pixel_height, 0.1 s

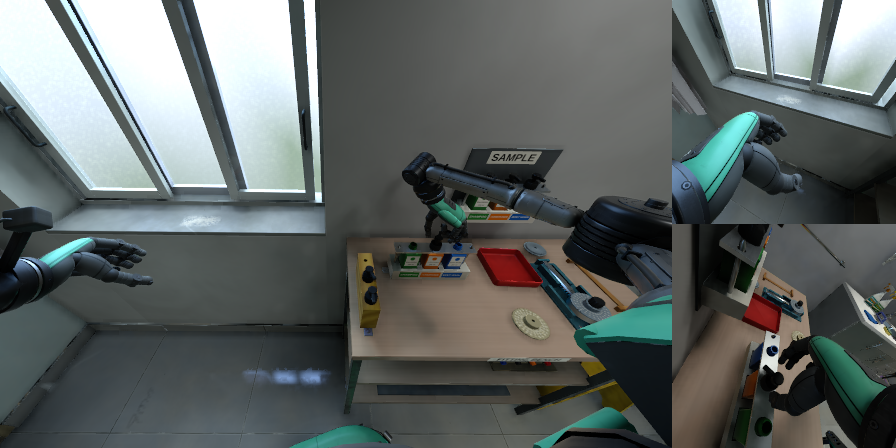R 302 435 463, 1 100 1, 95 0 -30, 44, tips 15 17 124, 24 76 125, 6 76 126, -10 40 66, -22 40 59. L -370 346 271, 42 82 38, 66 1 -75, 64, tips 15 -7 124, 21 -86 125, 4 -86 126, -12 -87 121, -28 -89 109. Base. Camera 600, 1 65 76, 100 -1 0

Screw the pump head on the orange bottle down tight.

R441231177499500501501t500500500i500500500r500500500l501499501 L139266254500500500501t500500500i500500500m500500500r500501500l500500500 B500500500
